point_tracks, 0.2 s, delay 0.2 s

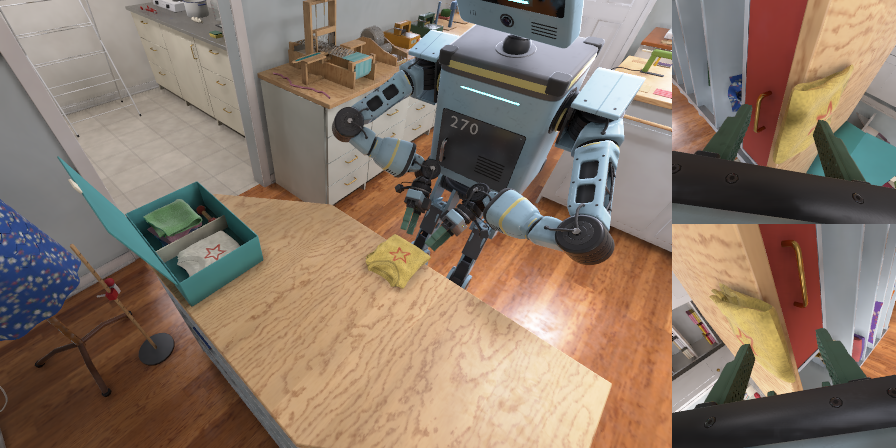R 239 15 1112, -33 94 -6, 45 22 87, 66. L 308 66 1065, -68 71 17, -45 -23 -86, 66. Base. Camera 818, 0 -71 -70
0: (418.0, 194.0, 1.119)
1: (403.1, 224.9, 1.075)
2: (409.7, 230.1, 1.149)
10: (459.3, 216.9, 1.044)
11: (428.4, 241.2, 1.027)
12: (433.9, 246.0, 1.102)
base: (0.000, 0.000, 0.000)

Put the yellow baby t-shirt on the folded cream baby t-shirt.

0: (413.5, 199.8, 1.116)
1: (398.4, 231.0, 1.071)
2: (405.3, 235.9, 1.145)
10: (454.8, 223.3, 1.040)
11: (423.8, 247.7, 1.023)
12: (429.6, 252.1, 1.097)
